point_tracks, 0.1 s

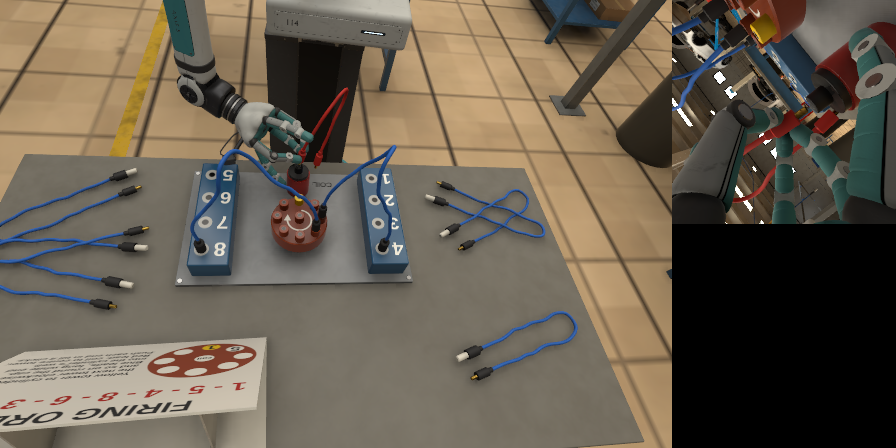R -80 -154 810, 82 55 13, 40 -72 56, 12, tips 0 -15 146, 89 -29 145, 8 11 145, -7 11 144, -89 -29 145. Base. Camera 1537, 12 -53 -84
0: (251.8, 120.5, 0.795)
1: (295.1, 157.2, 0.801)
2: (301.7, 148.2, 0.819)
3: (0.000, -0.015, 0.146)
4: (0.089, -0.029, 0.145)
5: (0.008, 0.011, 0.145)
6: (-0.007, 0.011, 0.144)
7: (-0.089, -0.029, 0.145)
base: (0.000, 0.000, 0.000)

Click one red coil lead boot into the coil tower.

0: (252.1, 122.3, 0.799)
1: (296.4, 157.1, 0.808)
2: (300.5, 151.5, 0.820)
3: (-0.001, 0.011, 0.127)
4: (0.088, -0.029, 0.145)
5: (0.006, -0.008, 0.135)
6: (-0.003, -0.012, 0.129)
7: (-0.090, -0.029, 0.145)
